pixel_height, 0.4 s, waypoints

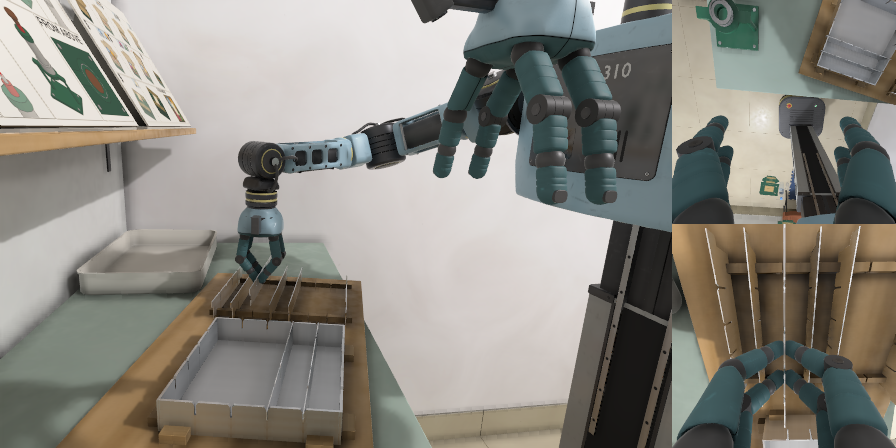R -134 281 758, 0 100 0, 100 0 -3, 0, tips 19 -5 130, 19 6 130, -19 6 131, -19 -5 131. L 133 24 313, 0 100 0, -25 0 97, 112, tips 19 66 131, 19 -66 131, -19 -66 131, -19 66 131. Base. Camera 354, 1 22 97, 100 -5 0

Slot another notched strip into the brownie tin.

R255289101504500500500t500521487i500471479m500468477r500531477 L507171329500500500500 B500500500
